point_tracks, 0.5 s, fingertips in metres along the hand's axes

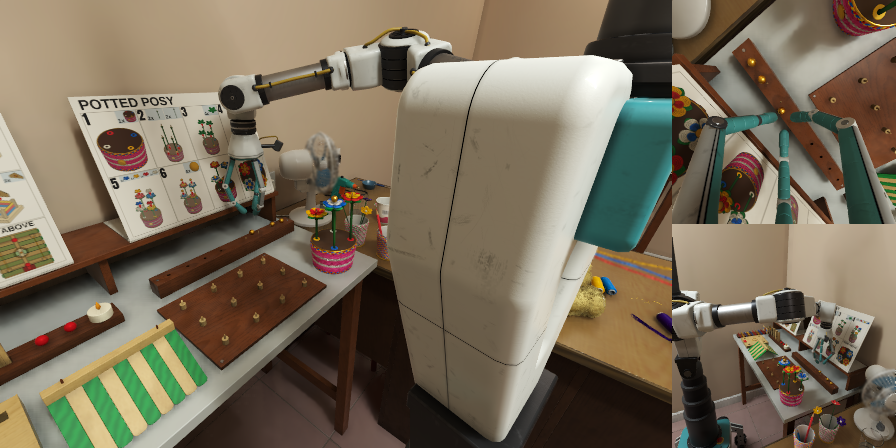R -231 -40 832, -4 89 45, -20 44 -88, 22, tips 0 -18 199, 15 9 199, -15 9 199. Base. Camera 459, 4 -89 -45
0: (246.2, 165.2, 0.777)
1: (253.6, 205.2, 0.850)
2: (246.6, 211.3, 0.813)
3 thumb: (0.000, -0.018, 0.199)
4 index: (0.015, 0.009, 0.199)
5 middle: (-0.015, 0.009, 0.199)
base: (0.000, 0.000, 0.000)

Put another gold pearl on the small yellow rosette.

0: (245.5, 179.6, 0.798)
1: (252.3, 217.2, 0.871)
2: (246.4, 224.0, 0.833)
4 index: (0.016, 0.009, 0.199)
5 middle: (-0.016, 0.009, 0.199)
